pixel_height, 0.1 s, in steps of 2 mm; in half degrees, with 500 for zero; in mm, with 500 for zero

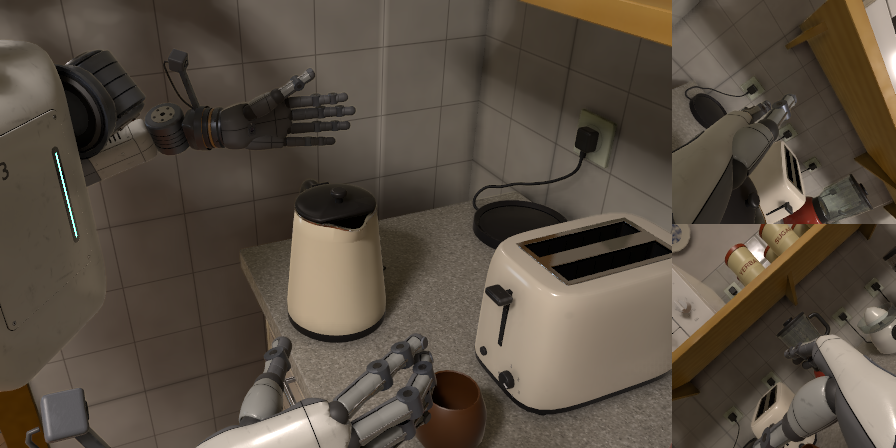R 4 333 379, 38 -1 92, 89 -28 -37, 96, tips 15 -12 123, 21 106 124, 4 106 125, -13 107 122, -28 104 102. L -42 324 845, 72 -9 -69, -69 -2 -72, 34, tips 67 -96 78, 26 -141 100, 4 -150 106, -17 -141 101, -37 -118 91. Camera 1548, 0 50 87, 100 1 0

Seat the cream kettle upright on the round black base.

L307121612500500500492t493494497i499510506m500505503r500502501l498499498
